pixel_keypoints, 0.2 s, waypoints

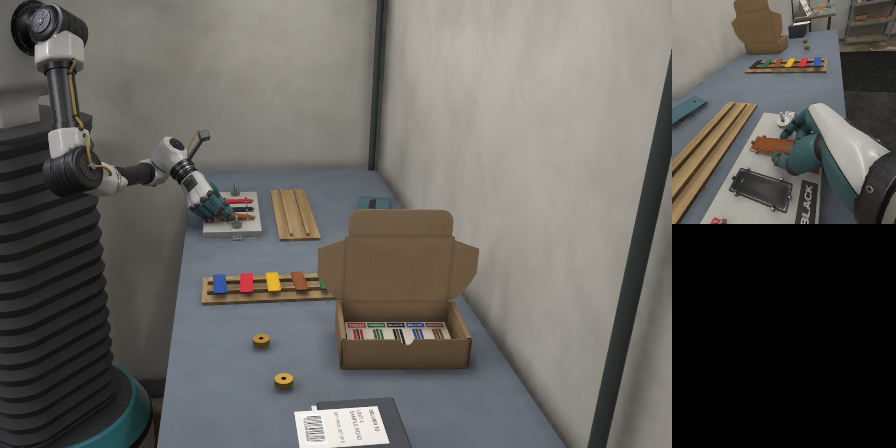R -268 -27 1717, 68 64 35, 14 35 -92, 12, tips 16 28 125, 15 66 125, 6 44 67, -10 41 60, -22 40 54. Base. Camera 652, 3 -93 -37

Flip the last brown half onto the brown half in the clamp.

R358436501393479503393488499t500499500i500501500m500500499r500500499l501500500 B500500500
